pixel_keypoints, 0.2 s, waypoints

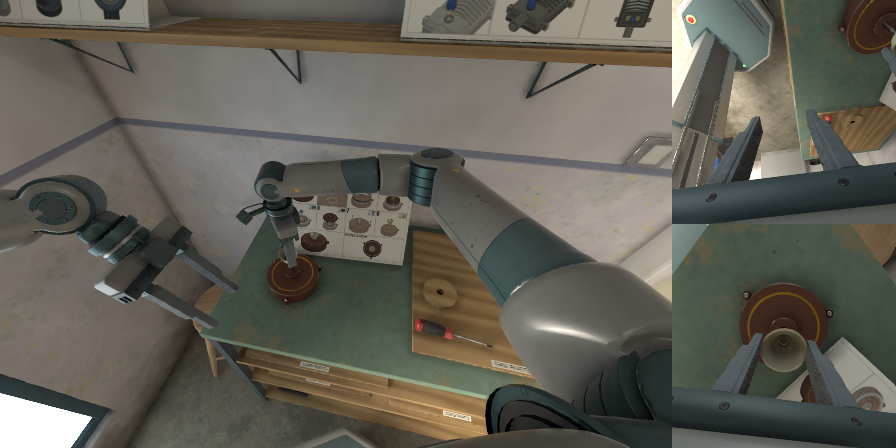R -139 89 745, 0 71 70, -43 -64 64, 56. L -211 145 463, 55 67 50, 21 -69 69, 60. Base. Camera 1587, 0 -71 -70

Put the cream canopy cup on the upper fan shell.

R446502501456557505449533497 L325560500394589500372648500 B500500500
